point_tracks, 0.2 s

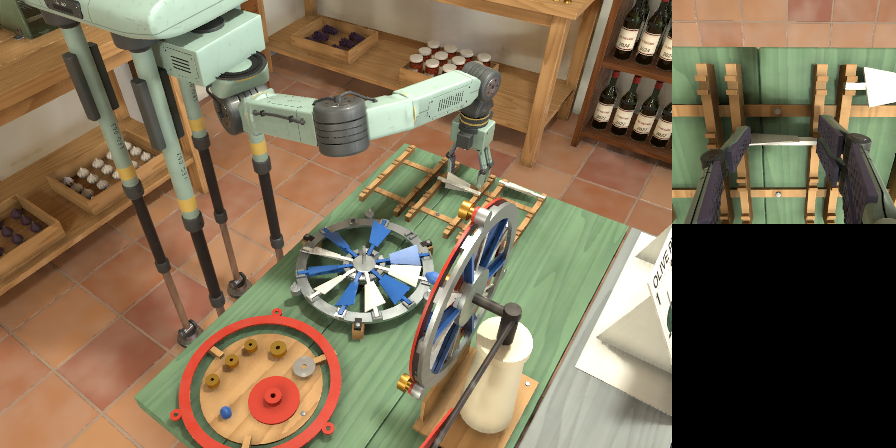R 316 -124 1342, 6 72 69, 80 38 -46, 71. Base. Camera 907, -5 -72 -69
0: (471.4, 130.1, 1.260)
1: (449.0, 165.4, 1.363)
2: (483.2, 178.1, 1.321)
base: (0.000, 0.000, 0.000)

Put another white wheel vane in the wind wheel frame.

0: (470.2, 131.2, 1.255)
1: (447.6, 166.6, 1.359)
2: (482.0, 179.4, 1.317)
